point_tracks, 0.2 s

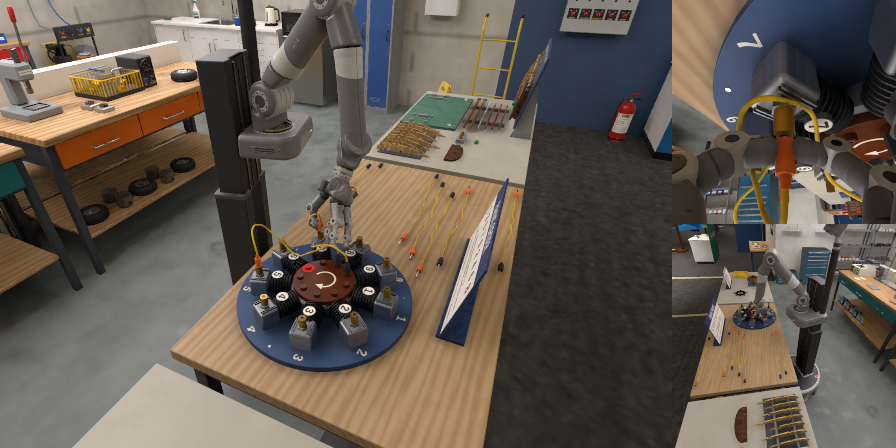R -51 20 1218, -38 92 14, 67 37 -64, 7, tips 0 -16 156, 30 95 176, 0 14 159, -30 95 176. Base. Camera 1644, 0 -83 -56
0: (333.3, 193.4, 1.202)
1: (315.7, 228.0, 1.227)
2: (321.3, 231.4, 1.210)
3: (0.000, -0.016, 0.156)
4: (0.030, 0.095, 0.176)
5: (0.000, 0.014, 0.159)
6: (-0.030, 0.095, 0.176)
base: (0.000, 0.000, 0.000)

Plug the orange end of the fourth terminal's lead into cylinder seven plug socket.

0: (333.1, 193.9, 1.202)
1: (316.2, 228.9, 1.225)
2: (320.5, 231.4, 1.212)
3: (0.000, -0.013, 0.154)
4: (0.030, 0.112, 0.167)
5: (0.000, 0.003, 0.153)
6: (-0.030, 0.114, 0.165)
